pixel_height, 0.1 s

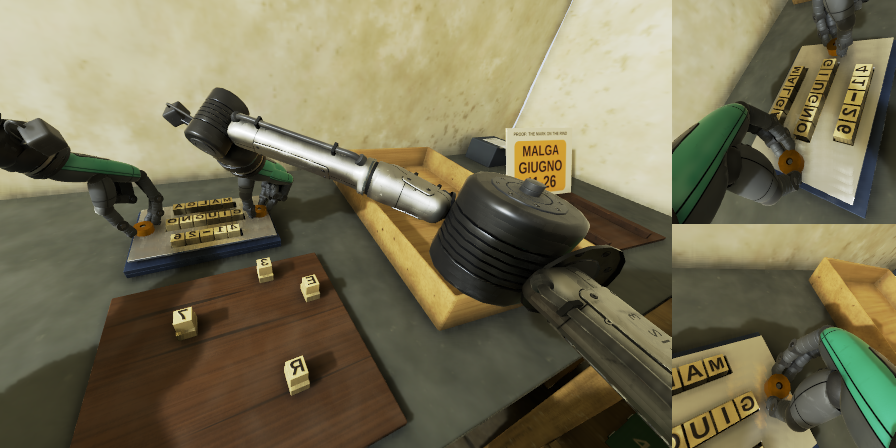R -129 286 444, -14 99 7, 45 0 89, 24, tips 15 26 124, 25 64 126, 6 65 125, -10 43 56, -22 42 51. L -310 284 363, 13 99 -5, -35 0 -94, 23, tips 15 -27 125, 24 -66 125, 7 -65 125, -10 -42 56, -22 -42 51. Base. Head -13 14. Camera 328, 5 58 82, 100 -9 0

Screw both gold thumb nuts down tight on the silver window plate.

R258205044500493500502t500498500i500502500m500502500r500499501l500500500 L140222044499493500502t500501500i500499500m500499500r500500500l500500500 B500500500 E500500
